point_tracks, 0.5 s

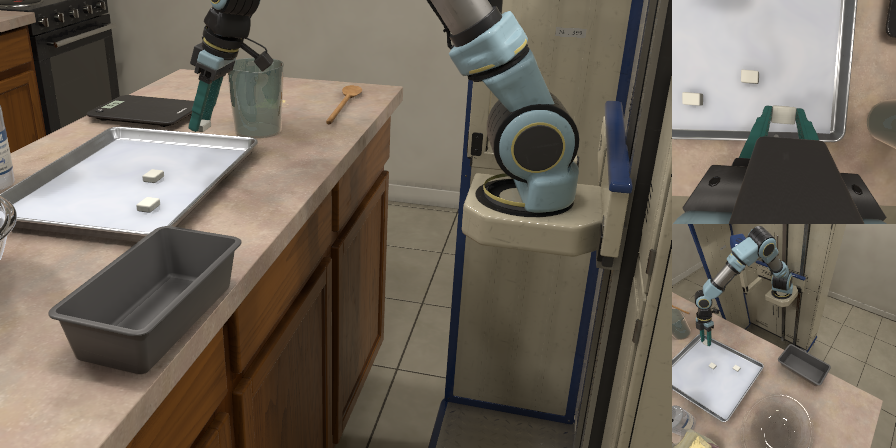R -247 -189 1393, -33 81 49, 29 -41 86, 35. Camera 522, 0 -90 -43
0: (215.9, 59.2, 1.334)
1: (192.6, 123.7, 1.370)
2: (206.0, 115.0, 1.417)

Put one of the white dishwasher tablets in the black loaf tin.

0: (214.5, 59.6, 1.313)
1: (192.2, 124.3, 1.353)
2: (203.4, 117.0, 1.391)
